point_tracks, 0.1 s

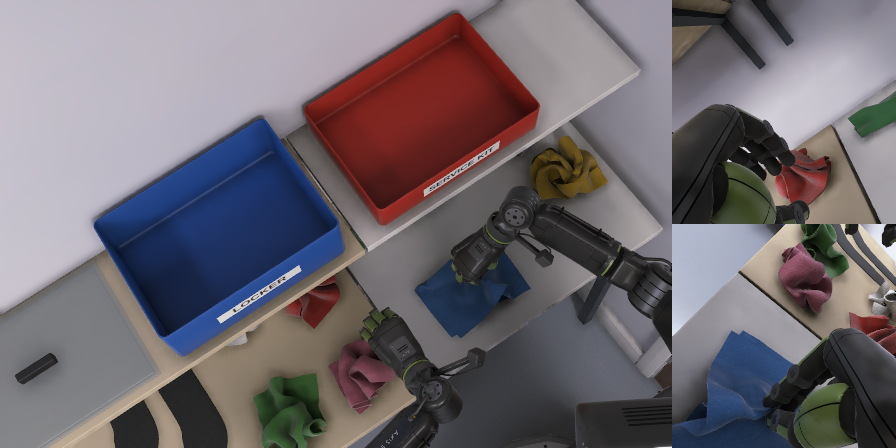R 285 110 1935, 9 37 93, -82 56 -14, 0, tips 14 37 125, 23 48 125, 5 50 125, -13 47 121, -28 49 109. L 102 201 1812, -17 -3 98, 52 84 12, 31, tips 15 -23 124, 21 -70 125, 4 -70 125, -13 -71 122, -28 -72 109. Base. Camera 1932, -10 -37 -92
0: (477.3, 257.4, 1.824)
1: (478.5, 274.2, 1.936)
2: (470.6, 279.7, 1.933)
3: (0.014, 0.037, 0.125)
4: (0.023, 0.048, 0.125)
5: (0.005, 0.050, 0.125)
6: (-0.013, 0.047, 0.121)
7: (-0.028, 0.049, 0.109)
10: (403.8, 337.5, 1.694)
11: (395.4, 339.5, 1.815)
12: (381.5, 317.2, 1.809)
13: (0.015, -0.023, 0.124)
14: (0.021, -0.070, 0.125)
15: (0.004, -0.070, 0.125)
16: (-0.013, -0.071, 0.122)
17: (-0.028, -0.072, 0.109)
base: (0.000, 0.000, 0.000)

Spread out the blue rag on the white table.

0: (478.0, 254.7, 1.811)
1: (479.2, 271.9, 1.924)
2: (471.3, 277.4, 1.921)
3: (0.019, 0.067, 0.111)
4: (0.019, 0.033, 0.118)
5: (0.004, 0.042, 0.121)
6: (-0.013, 0.047, 0.122)
10: (403.7, 337.6, 1.694)
11: (395.3, 339.6, 1.815)
12: (381.4, 317.2, 1.809)
14: (0.021, -0.069, 0.125)
17: (-0.028, -0.073, 0.109)
